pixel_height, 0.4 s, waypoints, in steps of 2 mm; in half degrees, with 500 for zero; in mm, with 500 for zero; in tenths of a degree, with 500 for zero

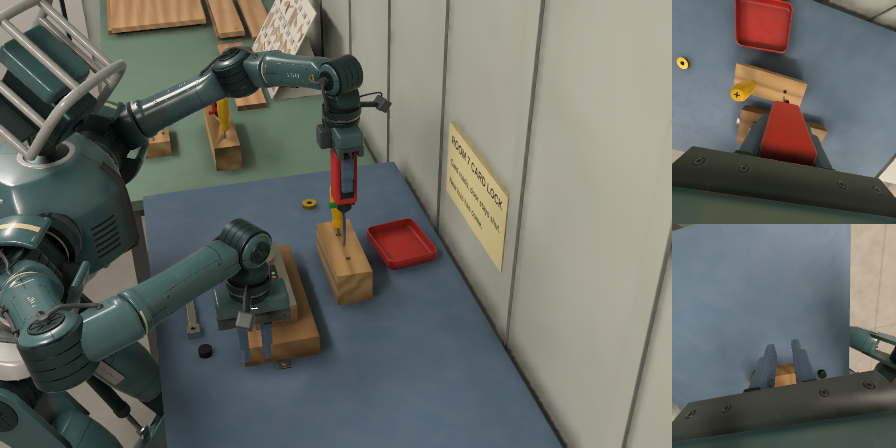R -149 939 1054, 0 100 1, -97 0 -24, 22. L -7 838 1412, 0 100 1, 28 1 -96, 42. Base. Camera 1932, -1 55 83, 100 2 0

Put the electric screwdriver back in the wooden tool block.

R255350496 L343177547500508500490 B500500500
